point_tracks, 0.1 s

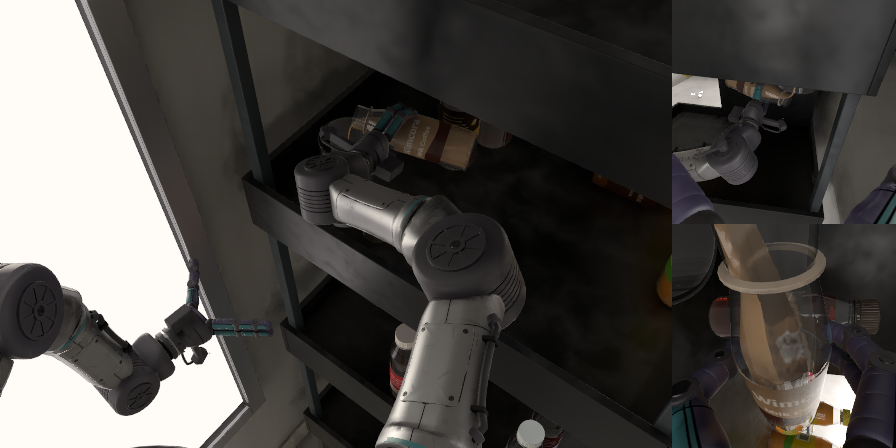R 85 -119 871, 57 -47 68, 14 -76 -64, 43, tips 0 -28 96, 8 26 97, -8 26 97. L -125 82 860, 70 -58 40, -71 -52 48, 83, tips 0 73 78, 8 -73 80, -8 -72 80. Camera 1771, -7 -62 -78
0: (349.4, 169.1, 0.790)
1: (396.4, 150.5, 0.891)
2: (406.3, 108.9, 0.851)
3: (0.000, -0.028, 0.096)
4: (0.008, 0.026, 0.097)
5: (-0.008, 0.026, 0.097)
10: (159.9, 349.9, 0.812)
11: (211.2, 264.9, 0.885)
12: (263.2, 311.2, 0.835)
13: (0.000, 0.073, 0.078)
14: (0.008, -0.073, 0.080)
15: (-0.008, -0.072, 0.080)

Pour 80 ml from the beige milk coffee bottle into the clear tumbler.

0: (348.8, 166.1, 0.788)
1: (398.0, 143.8, 0.884)
2: (403.6, 110.8, 0.854)
3: (0.000, 0.011, 0.075)
4: (0.008, -0.009, 0.082)
5: (-0.008, -0.008, 0.082)
10: (159.7, 349.9, 0.811)
11: (211.1, 264.9, 0.884)
12: (263.0, 311.2, 0.835)
13: (0.000, 0.073, 0.079)
15: (-0.008, -0.073, 0.080)
